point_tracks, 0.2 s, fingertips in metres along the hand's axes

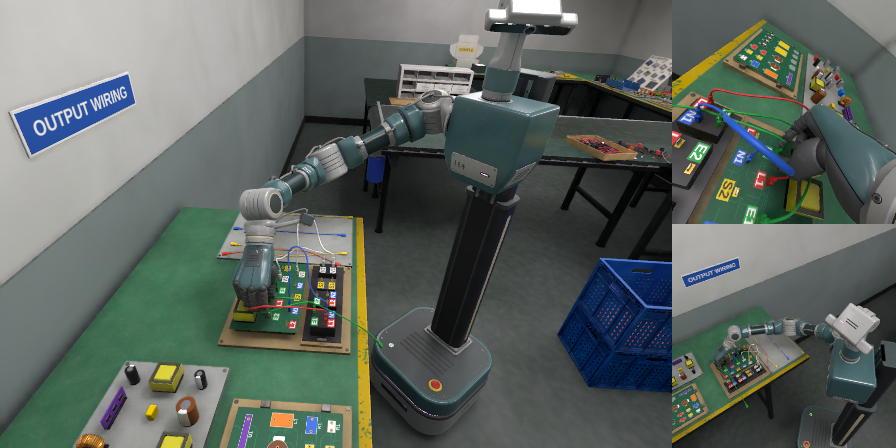R -143 180 764, 9 88 47, -15 48 -87, 5, tips 15 33 125, 16 61 126, 6 44 75, -10 40 66, -22 40 59. Base. Camera 1425, 5 -84 -54
0: (257.2, 260.5, 0.708)
1: (269.8, 303.3, 0.775)
2: (266.1, 311.2, 0.754)
3 thumb: (0.015, 0.033, 0.125)
4 index: (0.016, 0.061, 0.126)
5 middle: (0.006, 0.044, 0.075)
6 ring: (-0.010, 0.040, 0.066)
7 little: (-0.022, 0.040, 0.059)
base: (0.000, 0.000, 0.000)

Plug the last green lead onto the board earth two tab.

0: (258.6, 256.7, 0.706)
1: (269.8, 299.9, 0.773)
2: (266.3, 307.5, 0.752)
3 thumb: (0.014, 0.033, 0.125)
4 index: (0.016, 0.060, 0.126)
7 little: (-0.021, 0.039, 0.059)
